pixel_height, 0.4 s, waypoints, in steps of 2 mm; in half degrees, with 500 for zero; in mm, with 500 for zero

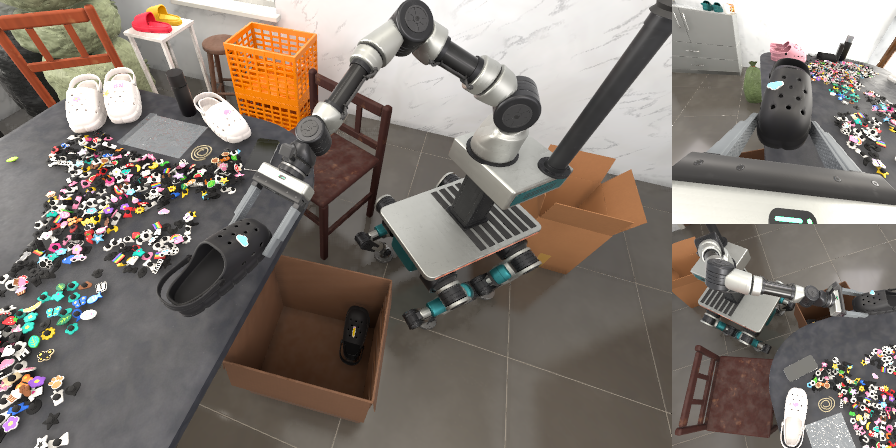R -174 587 403, -49 44 -75, -84 0 55, 95. Camera 1438, 2 79 61, 100 -2 0

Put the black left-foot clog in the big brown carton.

R294260430518497496490
